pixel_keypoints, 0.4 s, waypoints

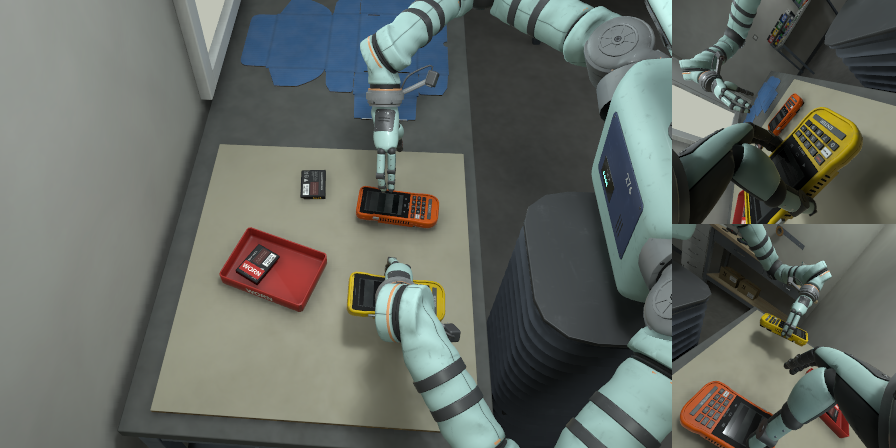R 106 -104 1083, 19 63 75, -26 77 -58, 81, tips 13 -11 103, 17 88 104, 4 90 105. L 93 121 981, -11 49 87, -9 86 -50, 68, tips 13 1 105, 17 -80 106, 3 -80 105. Base. Camera 981, -3 -58 -81

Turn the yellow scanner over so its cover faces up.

R517320498560372471538429475t500500500i501501500m500500500 L590518424547565454558499428t502461495i500523500m500514499 B500500500
